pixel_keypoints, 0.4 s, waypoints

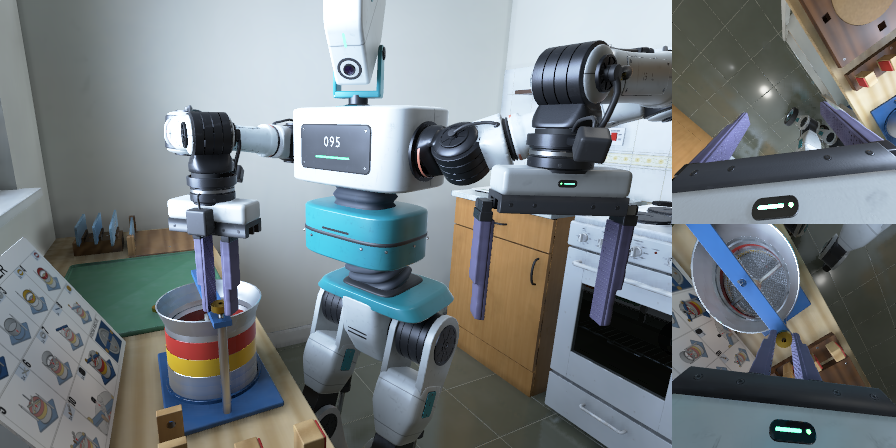R -180 125 633, -1 97 25, 95 8 -29, 27. L 238 100 476, -1 97 24, -100 -3 8, 128. Base. Camera 484, 1 -97 -24

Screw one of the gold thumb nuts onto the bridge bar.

R379511502374617503396625500 L714476500 B500500500
